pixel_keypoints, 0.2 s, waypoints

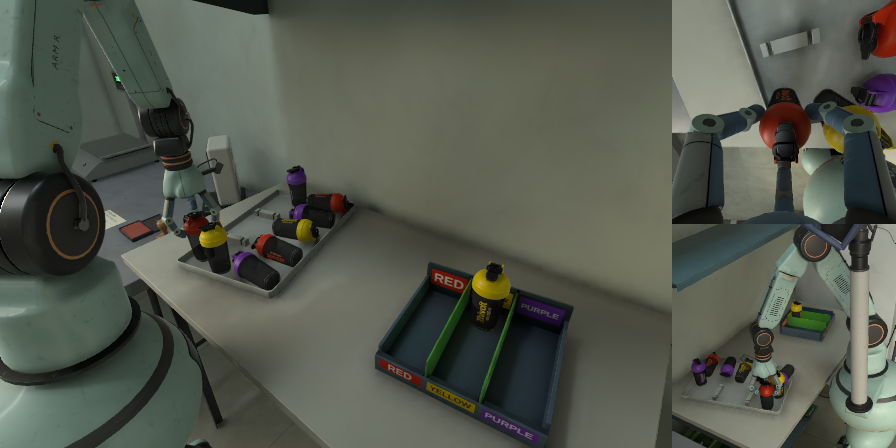R -327 4 855, 6 86 51, 33 47 -82, 53, tips 0 -33 146, 31 17 146, -31 18 146. Base. Camera 516, -5 -86 -51

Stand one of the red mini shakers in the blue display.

R346422491359485485360502499t500510496i486492495m514491495 B500500500
